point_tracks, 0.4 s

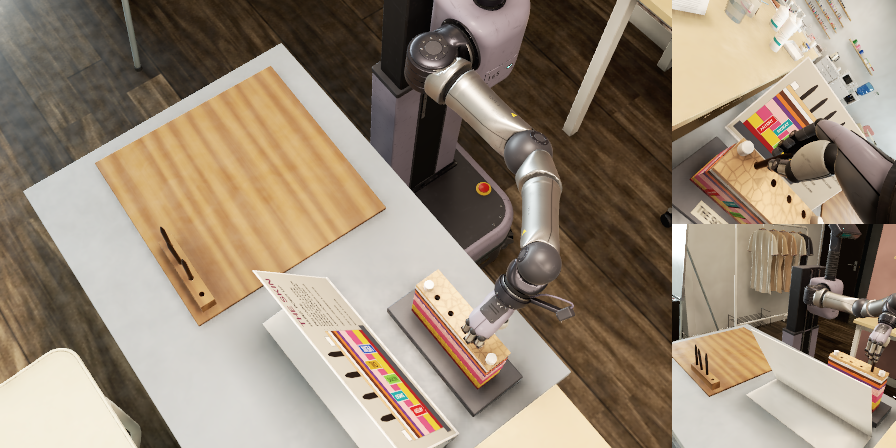R 266 204 1407, 2 45 89, -81 54 -25, 2, tips 13 33 105, 17 48 105, 3 47 105, -11 43 103. Base. Camera 1576, -2 -45 -90
0: (493.2, 313.6, 1.300)
1: (487.5, 332.9, 1.410)
2: (478.1, 340.0, 1.405)
3: (0.013, 0.033, 0.105)
4: (0.017, 0.048, 0.105)
5: (0.003, 0.047, 0.105)
6: (-0.011, 0.043, 0.103)
base: (0.000, 0.000, 0.000)

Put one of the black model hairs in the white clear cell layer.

0: (491.3, 317.9, 1.318)
1: (485.4, 336.9, 1.428)
2: (476.9, 343.3, 1.423)
3: (0.013, 0.041, 0.102)
4: (0.017, 0.043, 0.103)
5: (0.004, 0.044, 0.103)
6: (-0.010, 0.043, 0.102)
